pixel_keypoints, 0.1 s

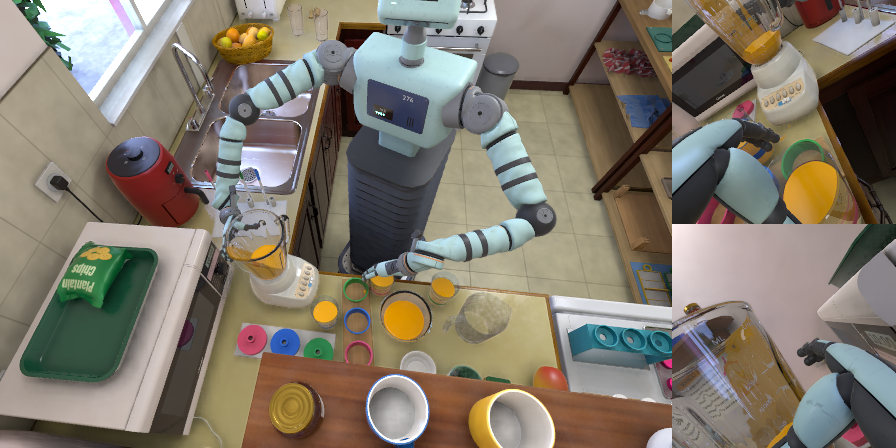R -247 50 1019, 87 38 -32, -49 67 -55, 81, tips 13 -31 89, 18 110 90, 3 110 91. L 140 149 1061, 1 37 93, 98 -18 6, 81, tips 13 19 99, 18 -97 100, 3 -97 101. Base. Camera 2026, -5 -52 -85

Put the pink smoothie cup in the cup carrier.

R381501500424507500402543500t500501500i500500500m500501501 L551559515561570513529580513t500500501i500500500m500500500 B500500500
